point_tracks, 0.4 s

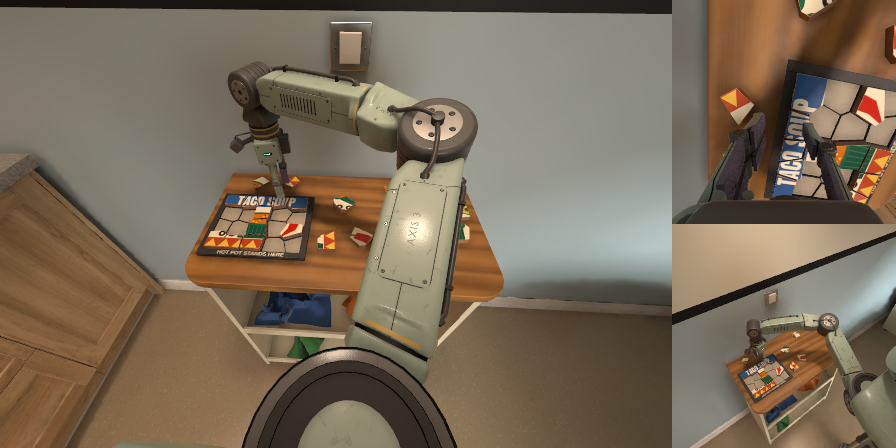R -149 -104 669, 5 66 75, 12 74 -66, 47. Base. Camera 1341, 0 -66 -75
0: (268.0, 143.2, 0.579)
1: (279.4, 176.0, 0.691)
2: (278.7, 192.1, 0.647)
base: (0.000, 0.000, 0.000)

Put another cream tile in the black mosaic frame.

0: (281.1, 132.7, 0.626)
1: (283.0, 166.0, 0.735)
2: (292.8, 178.4, 0.697)
